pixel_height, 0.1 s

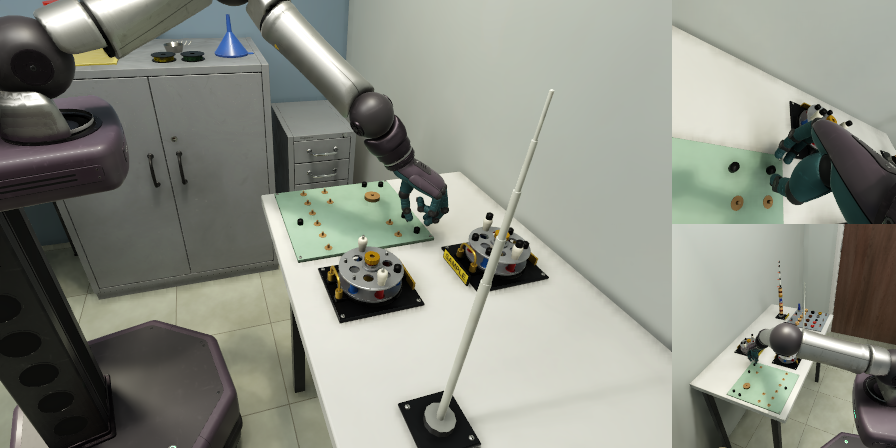R 185 447 678, 0 100 0, 100 0 -10, 20, tips 15 29 124, 23 65 126, 6 65 125, -10 40 66, -21 39 59. Base. Camera 486, 2 57 82, 100 -4 0

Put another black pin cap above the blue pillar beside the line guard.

R416224019500500500501t499500501i500500500m501500501r500500500l500500500 B500500500
